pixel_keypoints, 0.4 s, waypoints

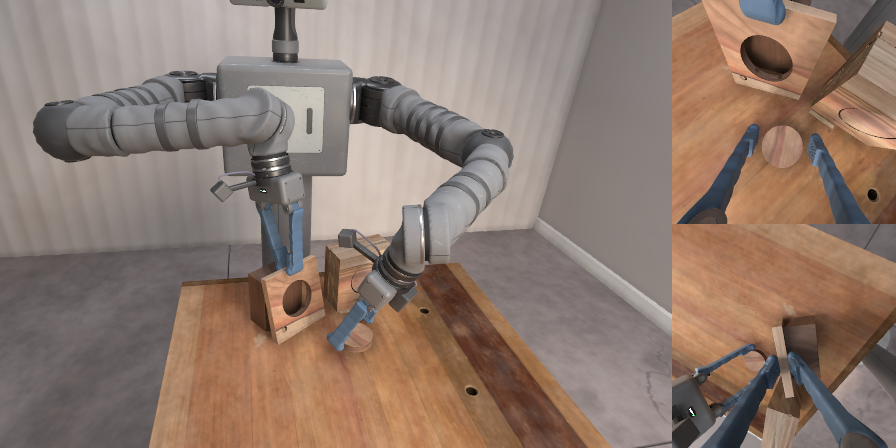R -83 71 747, 13 94 30, -71 -12 69, 13. L 30 181 754, -38 67 64, 61 -33 72, 76. Camera 533, 5 -89 -46

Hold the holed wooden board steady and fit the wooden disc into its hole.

R441461500456560506449557494 L546593500525640481506664519
